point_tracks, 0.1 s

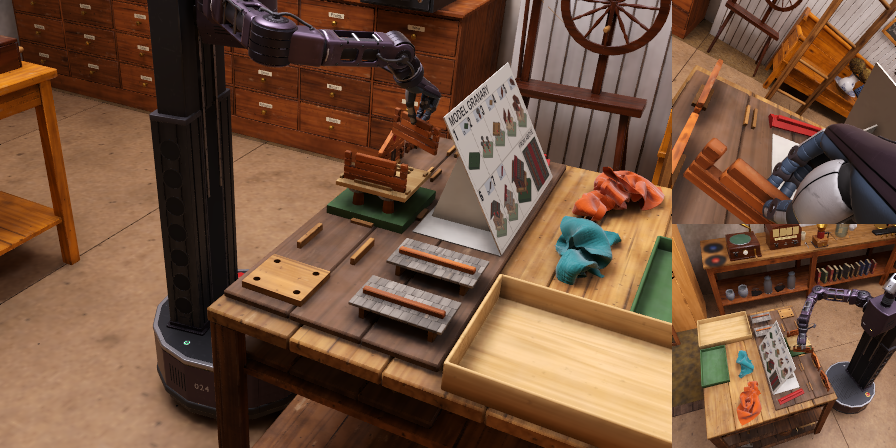R 184 -239 1651, -6 85 52, 80 -27 53, 6, tips 13 30 105, 20 48 105, 5 49 105, -8 35 47, -18 35 43. Base. Camera 778, 3 -87 -49
0: (422.6, 66.4, 1.589)
1: (412.0, 118.6, 1.644)
2: (420.5, 116.5, 1.657)
3: (0.013, 0.030, 0.105)
4: (0.020, 0.048, 0.105)
5: (0.005, 0.049, 0.105)
6: (-0.008, 0.035, 0.047)
7: (-0.018, 0.035, 0.043)
base: (0.000, 0.000, 0.000)

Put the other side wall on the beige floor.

0: (412.9, 72.1, 1.557)
1: (403.3, 125.2, 1.612)
2: (408.5, 122.8, 1.625)
3: (0.014, 0.040, 0.102)
4: (0.019, 0.043, 0.104)
5: (0.005, 0.044, 0.103)
6: (-0.009, 0.036, 0.046)
